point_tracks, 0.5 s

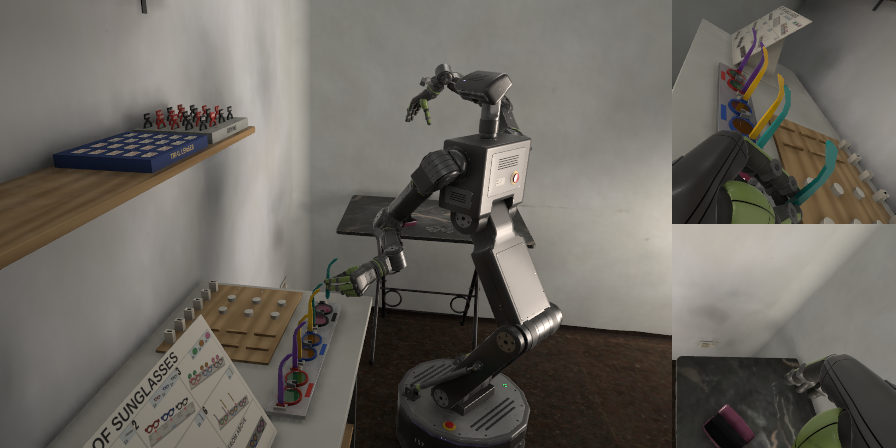R 349 -438 2178, -1 94 34, -65 -27 71, 96, tips 15 -12 123, 21 106 124, 4 106 125, -13 107 122, -28 104 102. L -18 176 1538, -94 24 22, 13 -35 93, 0, tips 16 -39 125, 25 -52 126, 8 -54 125, -10 -43 56, -22 -42 51. Base. Camera 782, 1 -94 -34
0: (419.2, 90.7, 2.138)
1: (428.0, 121.5, 2.137)
2: (407.0, 118.1, 2.220)
3: (0.015, -0.012, 0.123)
4: (0.021, 0.106, 0.124)
5: (0.004, 0.106, 0.125)
6: (-0.013, 0.107, 0.122)
7: (-0.028, 0.104, 0.102)
10: (367.4, 273.2, 1.511)
11: (329.5, 280.4, 1.547)
12: (328.5, 283.4, 1.529)
13: (0.016, -0.039, 0.125)
14: (0.025, -0.052, 0.126)
15: (0.008, -0.054, 0.125)
16: (-0.010, -0.043, 0.056)
17: (-0.022, -0.042, 0.051)
base: (0.000, 0.000, 0.000)

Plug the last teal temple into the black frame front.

0: (419.1, 90.8, 2.138)
1: (427.9, 121.5, 2.137)
2: (407.0, 118.2, 2.220)
10: (361.5, 275.9, 1.525)
11: (323.7, 283.8, 1.557)
12: (323.1, 287.1, 1.538)
13: (0.022, -0.080, 0.101)
14: (0.018, -0.030, 0.115)
15: (0.004, -0.036, 0.114)
16: (-0.010, -0.043, 0.055)
17: (-0.021, -0.041, 0.051)
